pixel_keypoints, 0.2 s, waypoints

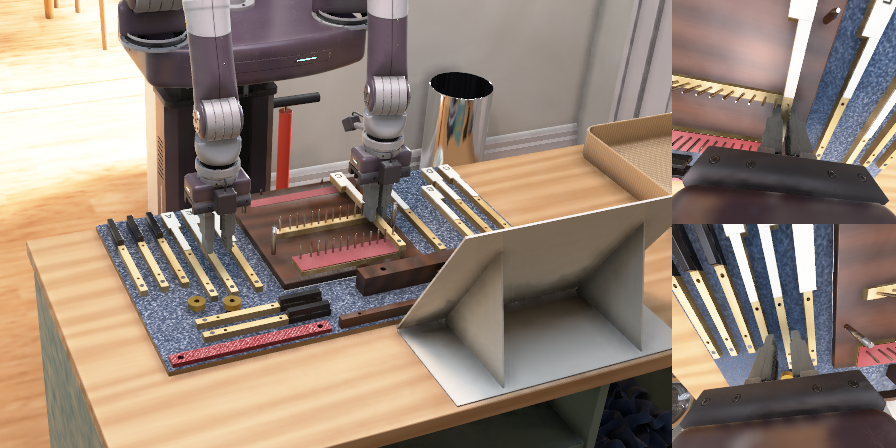R -192 29 1815, -6 85 53, 91 -17 38, 22. L 68 -23 1946, -7 85 53, 91 -17 39, 11. Base. Camera 1919, 6 -85 -53

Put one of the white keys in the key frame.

R382429500 L544389500543478499533480501 B500500500
